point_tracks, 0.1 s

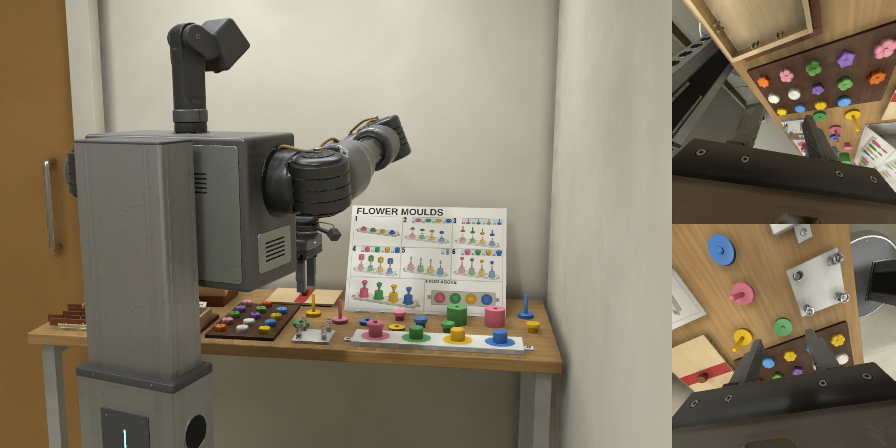R -73 149 1866, 1 99 17, -33 16 -93, 58. L -283 115 1875, 33 93 -14, 68 -13 72, 54. Base. Camera 574, -1 -99 -17
0: (304.5, 235.4, 1.846)
1: (311.0, 279.6, 1.902)
2: (299.4, 287.0, 1.830)
10: (206.3, 224.1, 1.892)
11: (232.6, 266.8, 1.901)
12: (208.9, 272.0, 1.848)
base: (0.000, 0.000, 0.000)

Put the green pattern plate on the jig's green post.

0: (300.4, 253.2, 1.863)
1: (308.6, 296.5, 1.918)
2: (293.3, 304.3, 1.849)
10: (205.0, 223.9, 1.895)
11: (231.1, 266.7, 1.904)
12: (207.3, 271.7, 1.851)
